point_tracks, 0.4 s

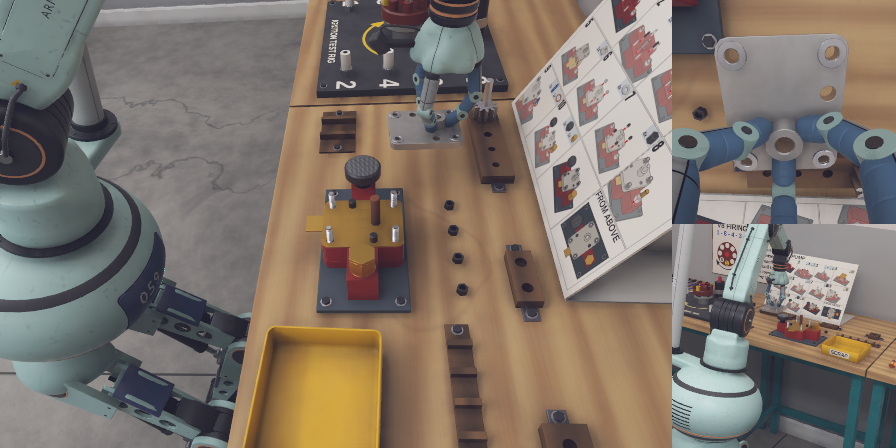R 147 -155 759, 1 69 72, 53 -62 58, 19, tips 0 -18 146, 16 8 146, -15 8 146. Base. Camera 1359, -7 -69 -72
0: (447.8, 38.4, 0.673)
1: (430.4, 123.3, 0.748)
2: (441.7, 109.9, 0.771)
3: (0.000, -0.018, 0.146)
4: (0.016, 0.008, 0.146)
5: (-0.015, 0.008, 0.146)
base: (0.000, 0.000, 0.000)

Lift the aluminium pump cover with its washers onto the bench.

0: (445.4, 75.5, 0.714)
1: (431.5, 149.6, 0.794)
2: (438.3, 141.0, 0.809)
3: (0.000, 0.005, 0.133)
4: (-0.014, -0.008, 0.124)
5: (0.015, -0.008, 0.124)
